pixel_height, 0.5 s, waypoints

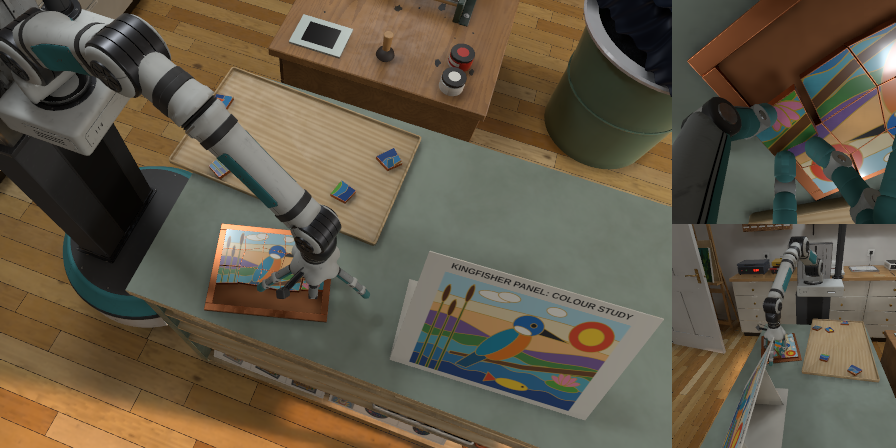R 0 1064 381, -1 100 0, 5 0 100, 33, tips 0 -23 148, 112 -36 129, 14 23 149, -13 20 149, -112 -36 129. Base. Camera 1113, 4 90 43, 100 -4 0

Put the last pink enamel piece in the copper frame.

R313278042500498500485t500517492i500500500m497487495r505489495 B500500500
